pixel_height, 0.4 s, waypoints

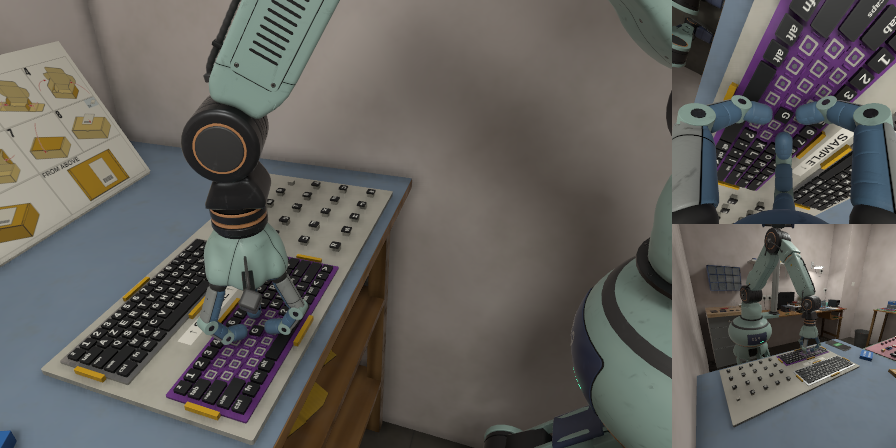R -109 416 441, 0 100 0, -96 0 29, 26, tips 0 -21 133, 18 11 133, -19 10 132. Base. Camera 435, -1 52 85, 100 2 0

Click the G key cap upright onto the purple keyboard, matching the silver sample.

R269316023512500488501t500500500i500500500m501499500 B500500500
